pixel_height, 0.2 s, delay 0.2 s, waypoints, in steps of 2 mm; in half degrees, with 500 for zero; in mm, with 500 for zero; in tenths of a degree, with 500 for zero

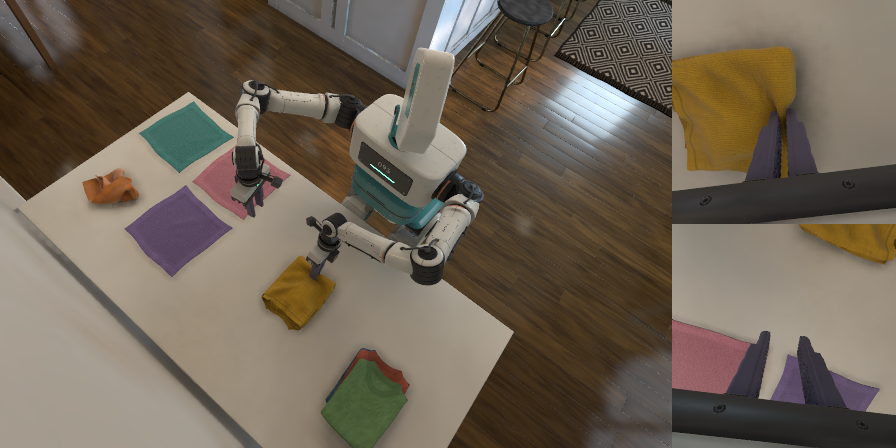R -157 1125 652, 1 100 0, -48 0 -88, 34. L 41 1305 507, -18 96 -23, 60 29 75, 7. Base. Camera 2128, 8 88 47, 100 -9 0

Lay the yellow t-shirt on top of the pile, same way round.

R255207501499500499500 L313272419499500501501 B500500500
